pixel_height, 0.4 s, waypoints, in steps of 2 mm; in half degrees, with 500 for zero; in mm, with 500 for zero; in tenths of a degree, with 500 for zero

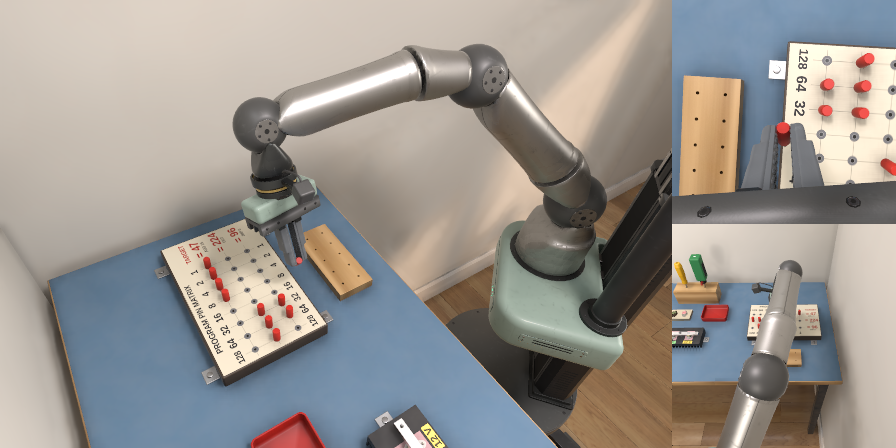R -47 574 517, 21 95 -24, -75 0 -66, 10. Base. Camera 1499, 2 70 72, 100 -3 0

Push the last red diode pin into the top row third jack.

R253281458453553477490 B500500500
